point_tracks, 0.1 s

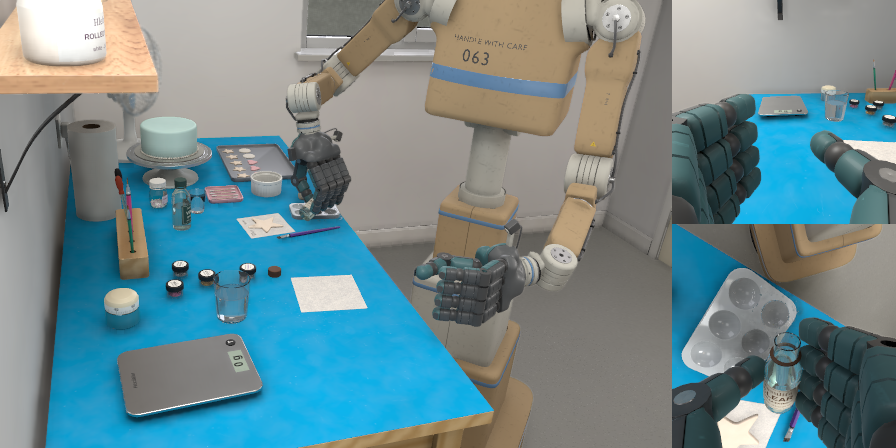R -45 -65 1710, 13 94 31, 73 12 -67, 30, tips 0 -31 179, 43 25 183, 14 25 183, -14 25 183, -43 25 183. L 192 110 1230, -94 8 -34, -34 -41 84, 53, tips 0 41 181, 43 -38 183, 14 -38 183, -14 -38 183, -43 -38 183. Camera 730, 7 -90 -42
0: (311.5, 153.4, 1.673)
1: (311.0, 197.2, 1.727)
2: (324.6, 199.0, 1.694)
3: (0.000, -0.031, 0.179)
4: (0.043, 0.025, 0.183)
5: (0.014, 0.025, 0.183)
6: (-0.014, 0.025, 0.183)
7: (-0.043, 0.025, 0.183)
10: (491.5, 274.6, 1.271)
11: (428.0, 272.3, 1.261)
12: (446.4, 291.3, 1.199)
13: (0.000, 0.041, 0.181)
14: (0.043, -0.038, 0.183)
15: (0.014, -0.038, 0.183)
16: (-0.014, -0.038, 0.183)
17: (-0.043, -0.038, 0.183)

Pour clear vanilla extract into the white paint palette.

0: (311.5, 153.3, 1.673)
1: (313.1, 197.4, 1.722)
2: (322.6, 198.7, 1.699)
3: (0.000, -0.009, 0.172)
4: (0.043, 0.015, 0.180)
5: (0.014, 0.015, 0.180)
6: (-0.014, 0.015, 0.180)
7: (-0.043, 0.015, 0.180)
10: (491.5, 274.7, 1.271)
11: (427.9, 272.3, 1.261)
12: (446.4, 291.4, 1.199)
14: (0.043, -0.037, 0.183)
15: (0.014, -0.037, 0.183)
17: (-0.043, -0.037, 0.183)
